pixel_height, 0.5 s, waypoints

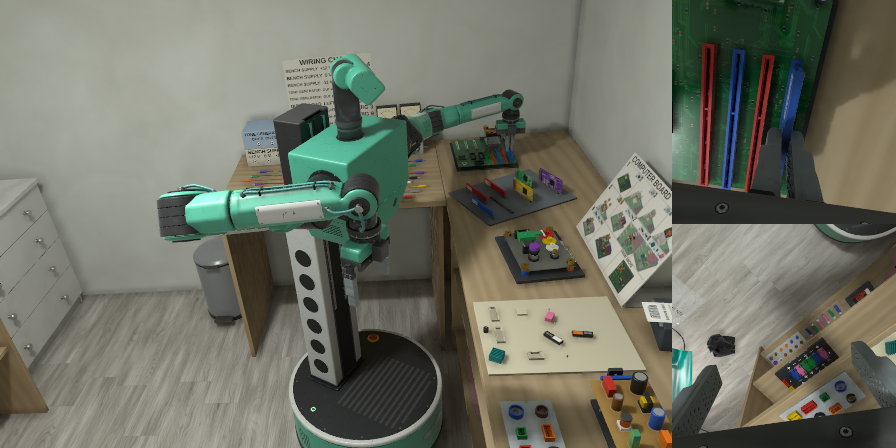R -10 726 962, 0 100 0, 56 0 83, 110. L 612 1032 2213, 0 100 0, 100 0 -7, 6. Base. Camera 1085, -6 51 86, 99 11 0

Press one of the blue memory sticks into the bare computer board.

R368284358 L508151034500500500494 B500500500
